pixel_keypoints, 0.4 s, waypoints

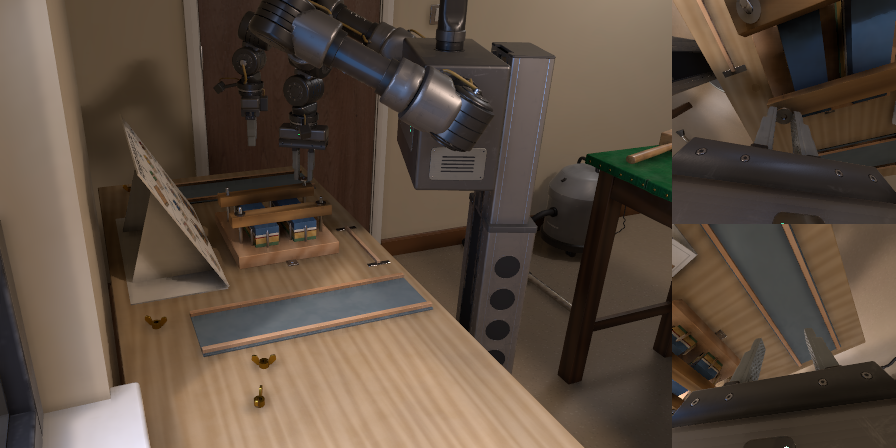R -227 -233 1711, -2 91 42, -7 -42 91, 56. L -78 -119 1527, -2 91 42, -99 -8 12, 21. Base. Camera 661, 2 -91 -42

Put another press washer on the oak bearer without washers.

R414305500 L467359503463430502471431504 B500500500
